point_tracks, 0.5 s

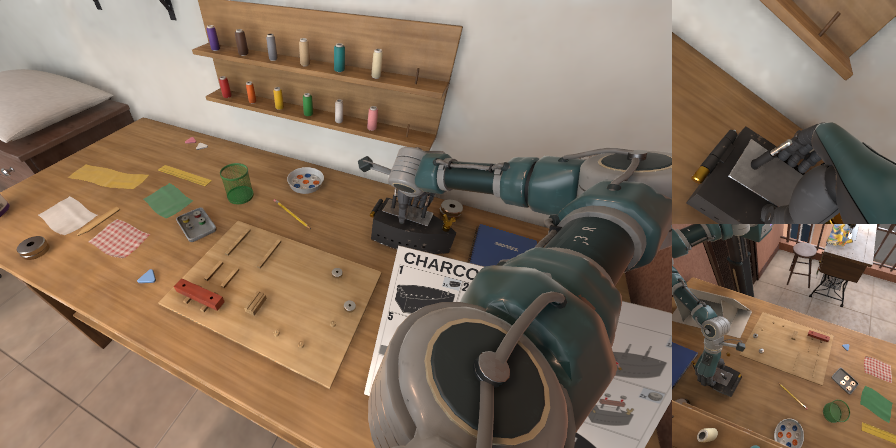R 182 -37 823, 3 70 71, 46 -64 62, 54, tips 15 11 124, 21 81 126, 4 81 126, -12 80 121, -28 76 109. Base. Head -60 45. Camera 658, 0 -71 -71
0: (412.9, 170.3, 0.737)
1: (401.2, 217.9, 0.800)
2: (410.6, 200.0, 0.845)
3: (0.015, 0.011, 0.124)
4: (0.021, 0.081, 0.126)
5: (0.004, 0.081, 0.126)
6: (-0.012, 0.080, 0.121)
7: (-0.028, 0.076, 0.109)
base: (0.000, 0.000, 0.000)
head: (-1.039, 0.779)

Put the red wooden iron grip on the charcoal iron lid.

0: (413.2, 169.7, 0.736)
1: (400.6, 219.0, 0.795)
2: (411.5, 198.1, 0.848)
3: (0.015, 0.005, 0.124)
4: (0.021, 0.088, 0.126)
5: (0.004, 0.088, 0.126)
6: (-0.012, 0.087, 0.121)
7: (-0.028, 0.089, 0.109)
